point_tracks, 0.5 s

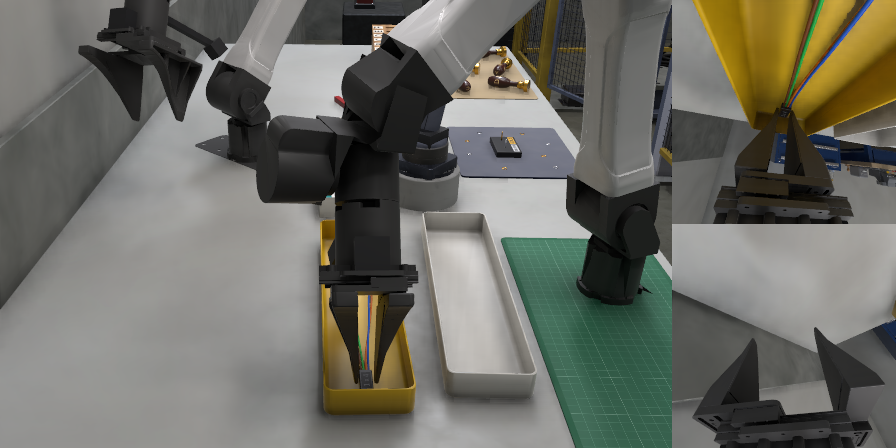R -242 -152 984, -10 99 -4, 88 7 -47, 75. L 27 133 656, 1 99 -13, 100 -1 3, 15. Camera 439, 0 -89 -46
0: (167.1, 25.0, 0.989)
1: (130.8, 111.4, 1.006)
2: (184.3, 111.5, 0.962)
10: (363.2, 238.0, 0.672)
11: (384.5, 369.1, 0.657)
12: (345.8, 369.6, 0.656)

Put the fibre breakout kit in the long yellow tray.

10: (364.6, 237.4, 0.672)
11: (394.7, 367.8, 0.658)
12: (342.4, 369.2, 0.657)
